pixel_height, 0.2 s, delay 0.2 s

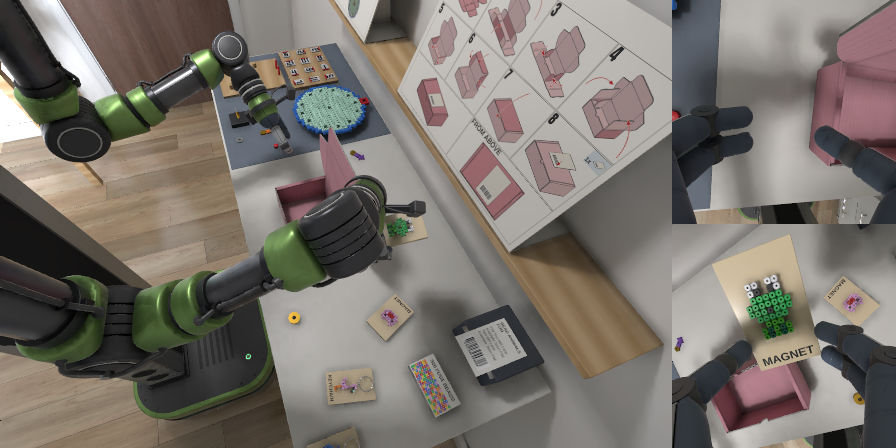R 95 493 291, 35 91 21, -3 23 -97, 56, tips 0 -36 145, 12 34 147, -12 40 146. L -104 604 605, 39 92 -7, 33 -21 -92, 46, tips 0 32 129, 12 -31 130, -12 -31 130. Base. Camera 723, 3 85 53, 100 -3 0

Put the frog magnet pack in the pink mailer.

R324208256497484497485t500504500i500495499m500498500 L287145118500500500501t500501501i500500500m500499500 B500500500
